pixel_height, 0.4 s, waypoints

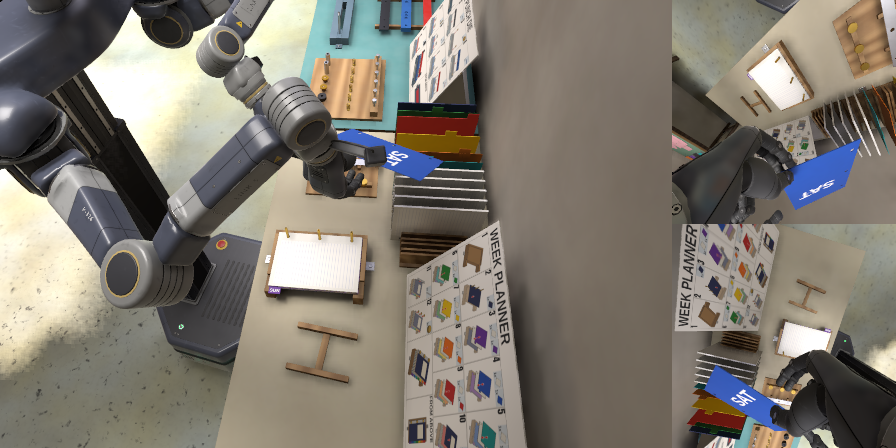R 12 568 493, 45 52 73, -25 86 -45, 27, tips 15 26 124, 23 68 125, 6 68 125, -10 40 66, -22 39 59. L -52 594 579, 96 21 -18, 27 -86 43, 0, tips 15 -41 124, 25 -52 125, 4 -52 125, -10 -43 56, -22 -41 51. Base. Camera 956, -4 84 55, 100 5 0

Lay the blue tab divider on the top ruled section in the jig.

R367158371498500496488t500506500i500492500m500492500r500501499l501500500 L322140362500500500500t501472486i496512494m501514492r500501500l501501501 B500500500
